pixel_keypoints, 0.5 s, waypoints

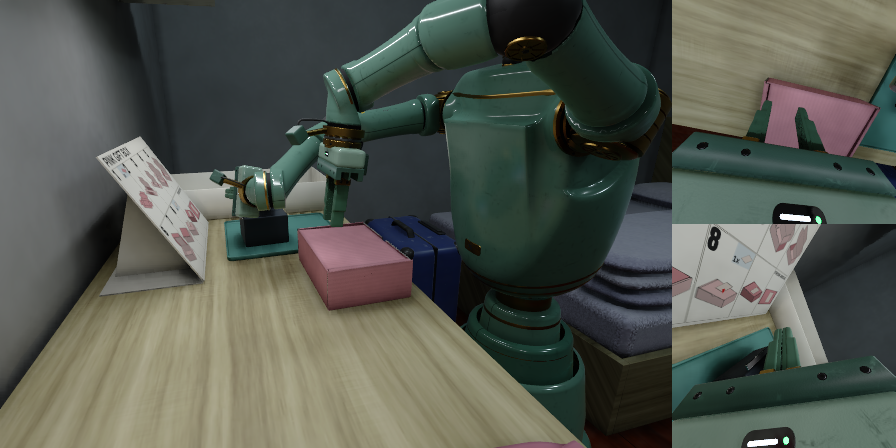R -256 -74 957, -60 -3 80, 7 -100 2, 0. L -5 -13 685, -12 96 27, -30 -29 91, 34. Base. Camera 355, -1 -95 -30

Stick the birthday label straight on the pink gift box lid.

R414439492393448494394436493 L505384500 B500500500
